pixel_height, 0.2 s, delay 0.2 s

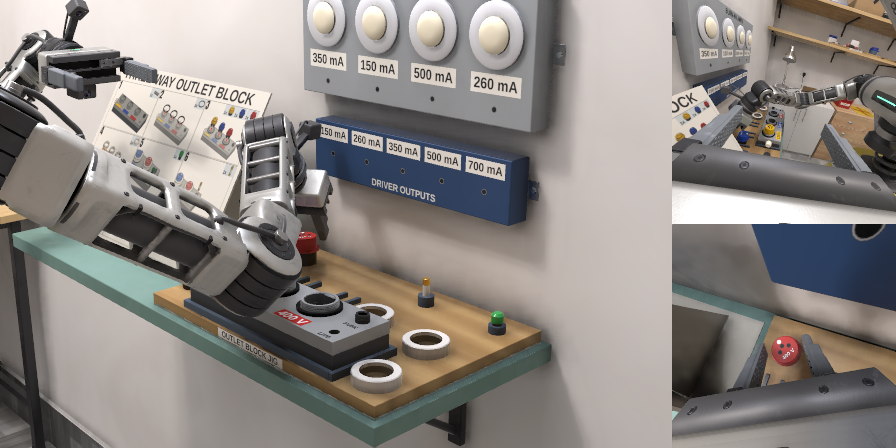R -50 434 1345, 18 78 60, 96 0 -29, 49. L -318 213 1364, 69 7 -72, -73 -1 -69, 110. Camera 506, 0 30 95, 100 0 0

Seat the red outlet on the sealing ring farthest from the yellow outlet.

R303235060500500500500 L113078293500500500500
